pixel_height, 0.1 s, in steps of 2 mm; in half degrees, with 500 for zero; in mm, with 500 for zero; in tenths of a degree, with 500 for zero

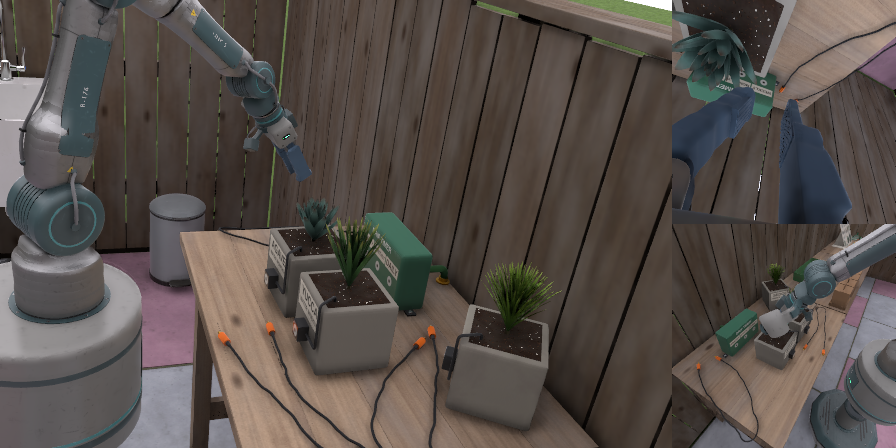R -28 534 1437, 43 84 34, -51 -8 86, 33. Base. Camera 1646, 5 42 91, 99 -12 0

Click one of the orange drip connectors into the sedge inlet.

R294166556500500500500 B547529499
